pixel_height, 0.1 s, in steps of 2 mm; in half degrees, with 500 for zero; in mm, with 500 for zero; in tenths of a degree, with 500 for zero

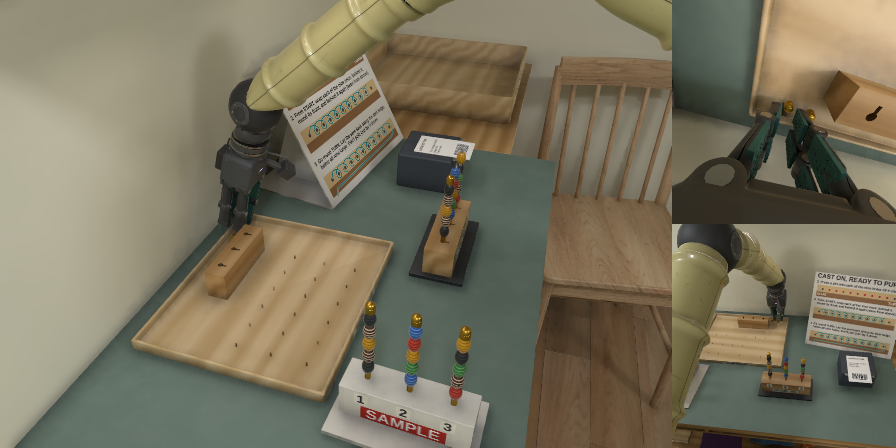R -185 602 900, -25 97 9, -33 0 -94, 18. Base. Camera 1443, 0 57 82, 100 0 0

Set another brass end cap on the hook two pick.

R236217418 B500500500
